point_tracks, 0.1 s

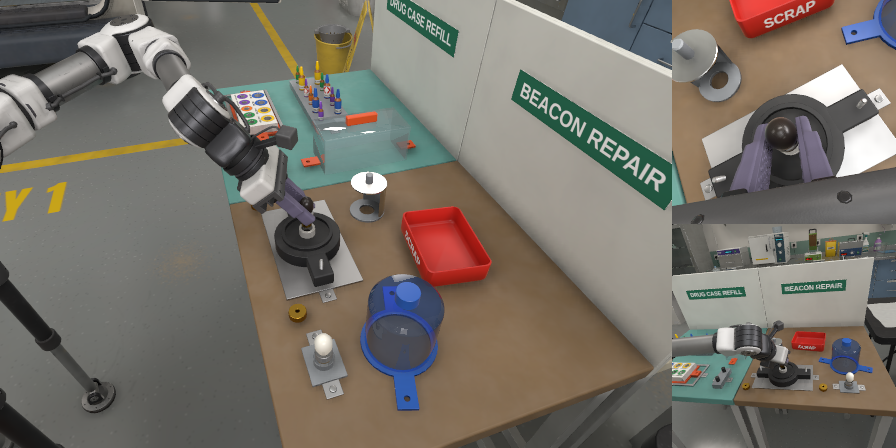R -50 -22 704, 62 56 55, 3 68 -73, 23. Camera 1322, 1 -74 -68
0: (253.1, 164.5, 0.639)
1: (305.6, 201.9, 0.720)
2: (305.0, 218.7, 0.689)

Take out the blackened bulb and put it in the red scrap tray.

0: (261.0, 153.9, 0.624)
1: (313.7, 195.0, 0.702)
2: (313.4, 208.7, 0.677)
